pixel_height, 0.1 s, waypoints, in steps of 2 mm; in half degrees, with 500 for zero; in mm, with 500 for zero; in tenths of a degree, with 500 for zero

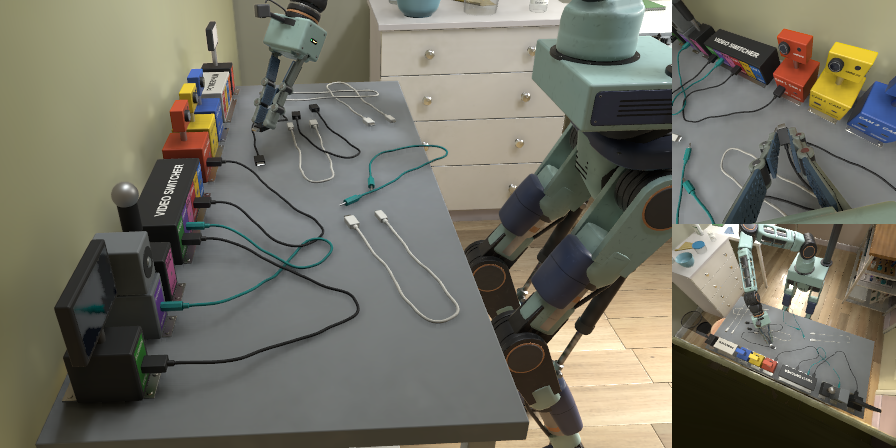R -138 429 1111, -37 82 -43, -75 1 66, 18. Base. Camera 1313, -1 51 86, 100 2 0

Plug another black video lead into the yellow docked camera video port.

R260114442501535500482 B500500500
